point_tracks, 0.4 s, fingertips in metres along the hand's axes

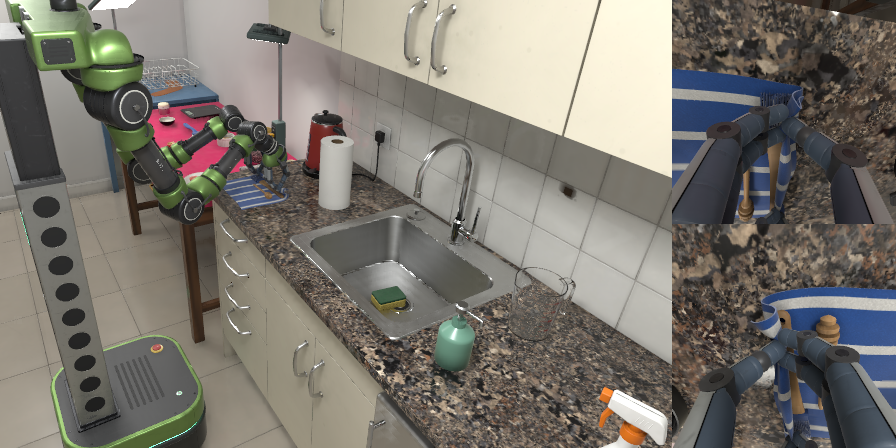R -206 -134 1882, 3 84 54, -83 33 -45, 0, tips 0 -7 146, 12 3 147, -12 0 146. L -295 -202 1993, 3 84 54, 83 -33 45, 0, tips 0 7 146, 12 -4 147, -12 -5 147. Base. Camera 1774, 5 -87 -50
0: (273.7, 154.5, 1.816)
1: (279.5, 184.3, 1.886)
2: (274.5, 186.0, 1.877)
3 thumb: (0.000, -0.007, 0.146)
4 index: (0.012, 0.003, 0.147)
5 middle: (-0.012, 0.000, 0.146)
10: (252.9, 139.7, 1.927)
11: (259.0, 168.5, 1.997)
12: (254.3, 170.0, 1.988)
13 thumb: (0.000, 0.007, 0.146)
14 index: (0.012, -0.004, 0.147)
15 middle: (-0.012, -0.005, 0.147)
base: (0.000, 0.000, 0.000)

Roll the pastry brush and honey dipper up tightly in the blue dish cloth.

0: (272.4, 155.7, 1.815)
1: (278.1, 185.6, 1.885)
2: (273.1, 187.2, 1.876)
3 thumb: (0.000, 0.001, 0.142)
4 index: (0.012, -0.005, 0.144)
5 middle: (-0.012, -0.005, 0.144)
10: (251.4, 140.9, 1.926)
11: (257.6, 169.6, 1.995)
12: (252.8, 171.1, 1.986)
13 thumb: (0.000, -0.003, 0.142)
14 index: (0.012, 0.005, 0.143)
15 middle: (-0.012, 0.005, 0.143)
